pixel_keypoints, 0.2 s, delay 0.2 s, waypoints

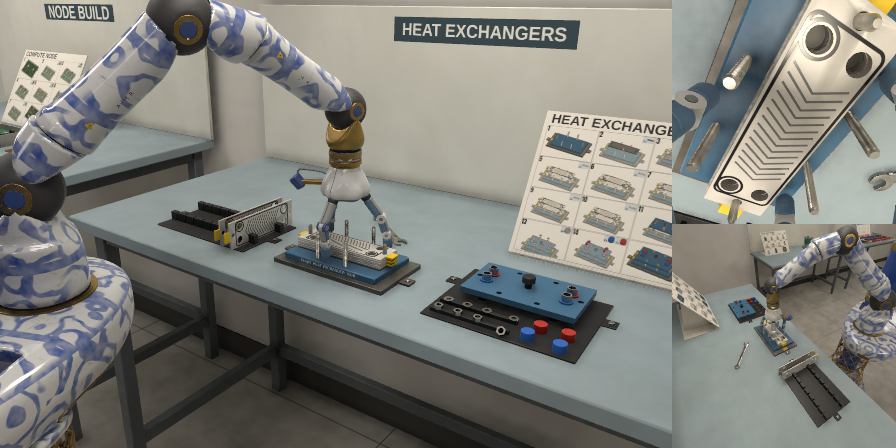R 18 31 1178, 0 93 36, 60 -29 74, 129, tips 0 -58 147, 68 40 147, -69 41 147. Base. Camera 496, -1 -94 -35

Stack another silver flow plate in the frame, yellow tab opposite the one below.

R508397486489504496526476478t500504499i482489499m519489500 B500500500
